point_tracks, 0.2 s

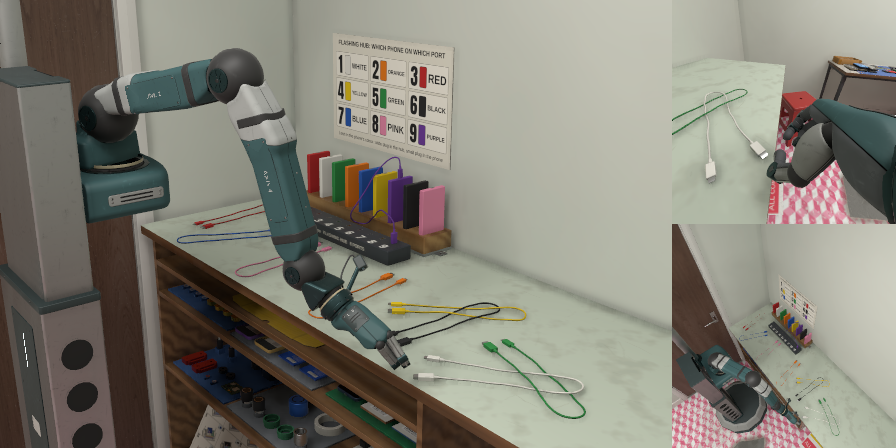R 115 242 1457, 59 70 40, 35 23 -91, 11, tips 17 28 106, 18 64 107, 6 44 72. Base. Camera 732, -1 -95 -32
0: (361.1, 316.2, 1.409)
1: (396.9, 357.7, 1.471)
2: (404.2, 364.5, 1.443)
3: (0.017, 0.028, 0.106)
4: (0.018, 0.064, 0.107)
5: (0.006, 0.044, 0.072)
base: (0.000, 0.000, 0.000)

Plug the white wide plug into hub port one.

0: (353.7, 323.3, 1.406)
1: (397.2, 360.0, 1.465)
2: (403.2, 367.6, 1.436)
4: (0.017, 0.066, 0.108)
5: (0.006, 0.044, 0.075)
